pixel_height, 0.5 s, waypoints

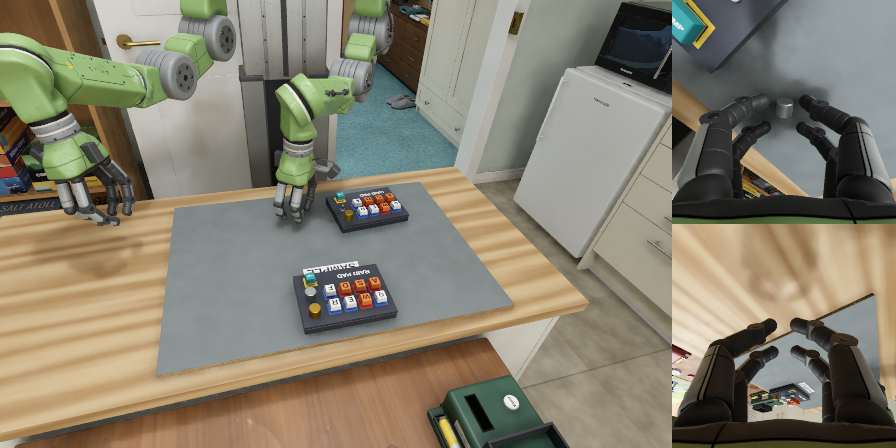R -384 435 547, 24 97 -6, 27 -1 96, 14, tips 18 -15 146, 18 15 147, -18 15 146, -18 -15 146. L -69 518 692, -6 100 2, -32 0 -95, 32, tips 18 24 147, 18 -24 146, -18 -24 147, -18 24 146. Base. Camera 546, 3 63 78, 100 -4 0

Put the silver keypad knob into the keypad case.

R111213111500500500499i500500500m500500500r500499500 L305212026496505489499t500500500i500500500m500500500r500499500 B500500500
